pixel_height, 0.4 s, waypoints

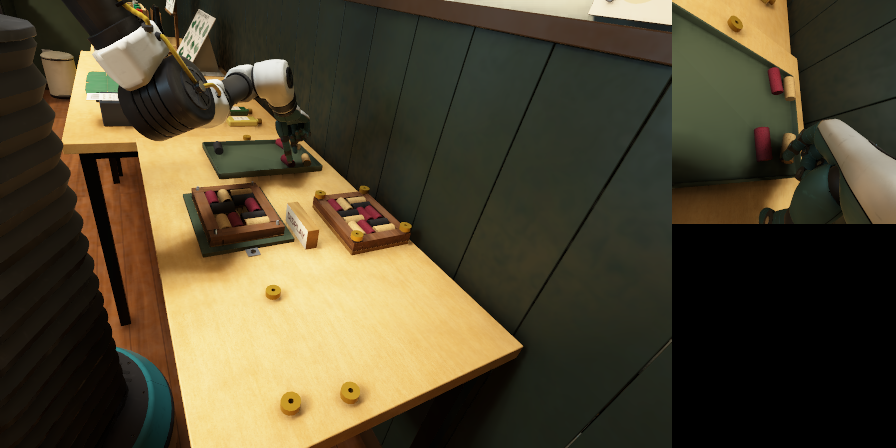R -61 368 905, 26 96 -7, 9 5 99, 38, tips 15 10 124, 15 83 125, 6 43 74, -10 40 66, -22 39 60. Base. Camera 430, 8 53 84, 99 -15 0

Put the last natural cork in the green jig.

R304146057506467491501t500500500i500500500m500500499r500500500l500500499 B500500500
